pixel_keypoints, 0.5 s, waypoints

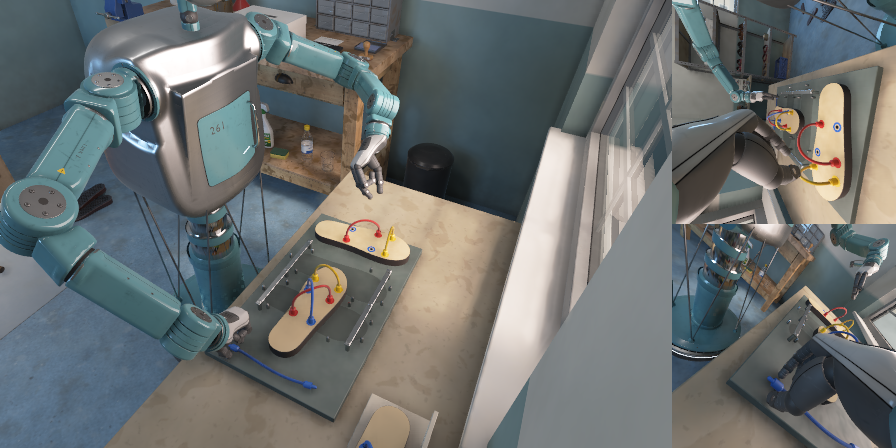R -212 254 894, -5 75 66, 46 -57 68, 14, tips 15 27 124, 15 67 126, 6 44 74. L 98 -84 1099, 34 92 21, 76 -40 51, 9, tips 15 -30 124, 16 -64 126, 7 -44 74. Base. Camera 817, 3 -76 -65

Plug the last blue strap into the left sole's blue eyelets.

R391628502395687505402674498t500506500i500492500m500500500 L522384500540448498534452502t500501500i500500500m500500500
